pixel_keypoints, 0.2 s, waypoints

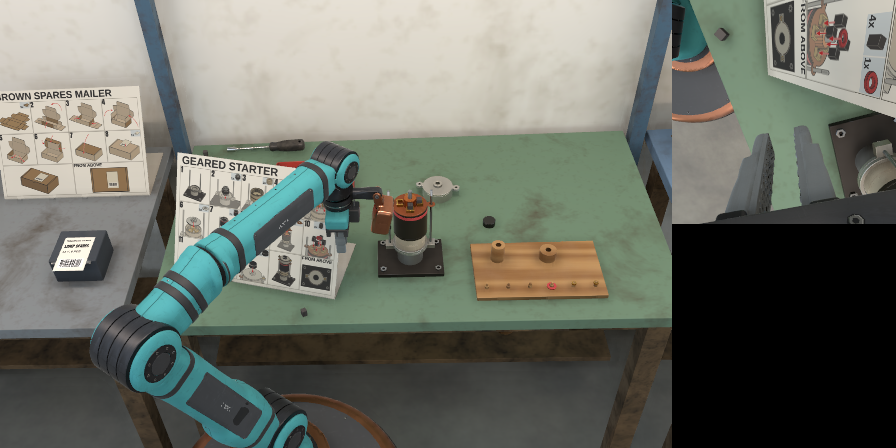R 13 43 1739, 7 73 68, 8 -68 73, 18. Base. Camera 1391, -7 -73 -68

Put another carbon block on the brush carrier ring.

R483498506483564507491548505 B500500500
